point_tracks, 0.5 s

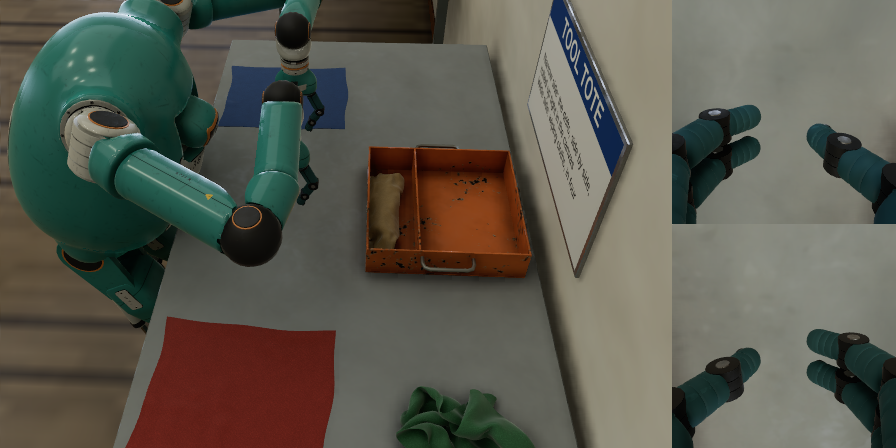R -95 -52 1332, 0 70 71, -100 -3 3, 30, tips 0 -24 146, 12 23 147, -12 23 147. L -86 -225 1498, 1 70 71, 100 3 -3, 30, tips 0 24 146, 12 -23 147, -12 -23 147. Base. Camera 1022, 0 -70 -71
0: (285.0, 150.5, 1.247)
1: (300.3, 197.4, 1.331)
2: (275.6, 196.6, 1.332)
3: (0.000, -0.024, 0.146)
4: (0.012, 0.023, 0.147)
5: (-0.012, 0.023, 0.147)
10: (294.7, 78.1, 1.413)
11: (308.2, 123.9, 1.497)
12: (286.4, 123.4, 1.499)
13: (0.000, 0.024, 0.146)
14: (0.012, -0.023, 0.147)
15: (-0.012, -0.023, 0.147)
base: (0.000, 0.000, 0.000)

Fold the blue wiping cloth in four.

0: (285.0, 150.0, 1.247)
1: (300.4, 197.0, 1.332)
2: (275.6, 196.2, 1.333)
3: (0.000, -0.025, 0.146)
4: (0.012, 0.022, 0.147)
10: (294.8, 77.9, 1.414)
11: (308.3, 123.6, 1.498)
12: (286.3, 123.2, 1.500)
base: (-0.010, 0.064, 0.000)
